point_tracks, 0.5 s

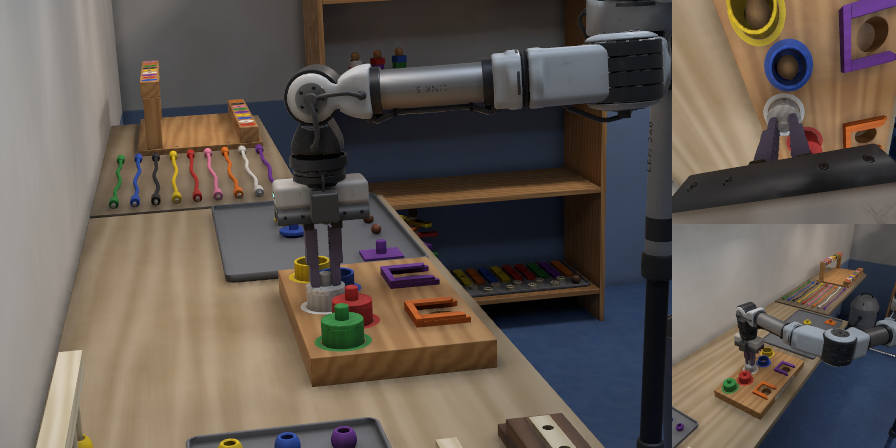R -13 63 1377, 5 97 25, 99 -9 13, 14. Base. Camera 481, -5 -97 -25
0: (318.6, 179.3, 1.347)
1: (310.1, 275.9, 1.374)
2: (337.9, 273.3, 1.379)
base: (0.000, 0.000, 0.000)

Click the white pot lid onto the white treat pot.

0: (318.5, 180.2, 1.347)
1: (301.9, 277.6, 1.374)
2: (346.4, 273.4, 1.381)
